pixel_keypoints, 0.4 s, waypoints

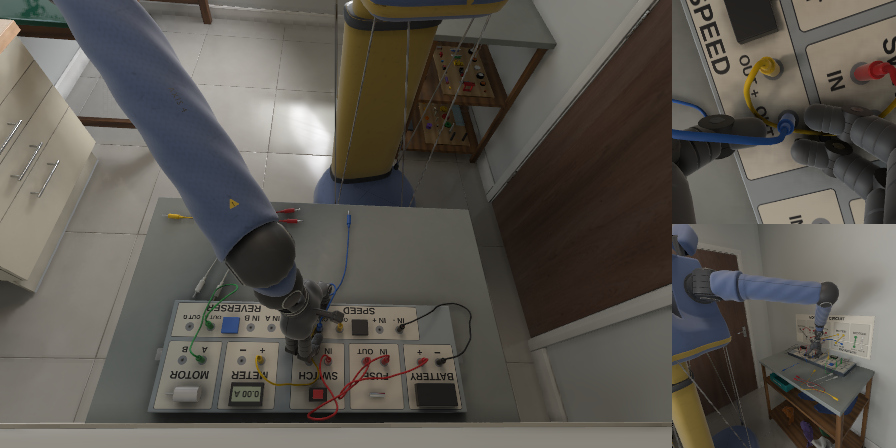R -41 224 743, 18 50 85, -35 84 -42, 23, tips 0 -25 160, 15 25 161, -15 17 159. Base. Camera 793, 8 -51 -86

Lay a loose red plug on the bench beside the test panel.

R463617447485619463472667445t500488501i500512500m500520503 B500500500
